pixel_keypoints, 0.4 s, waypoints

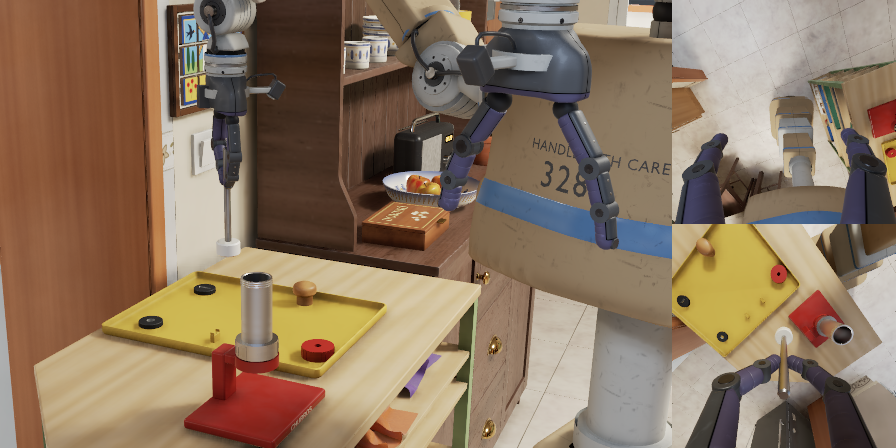R -157 -67 1319, -3 96 29, 38 28 -88, 4, tips 0 -11 145, 0 10 146. L 152 -10 745, -1 96 28, -72 -21 66, 126, tips 0 75 146, 0 -74 147. Base. Camera 633, 2 -96 -28

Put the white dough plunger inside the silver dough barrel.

R412275424409407424417411428t500519490i500471483 L696259500613456500767509500 B500500500
